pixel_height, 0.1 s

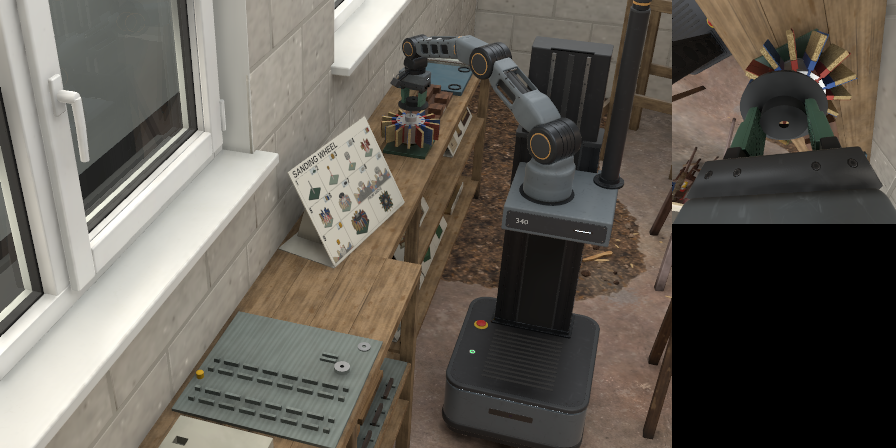R 261 1237 2775, 0 100 1, -85 -1 53, 50. Base. Camera 1437, 0 53 85, 100 0 0

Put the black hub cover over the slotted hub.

R411097194500500500490 B500500500
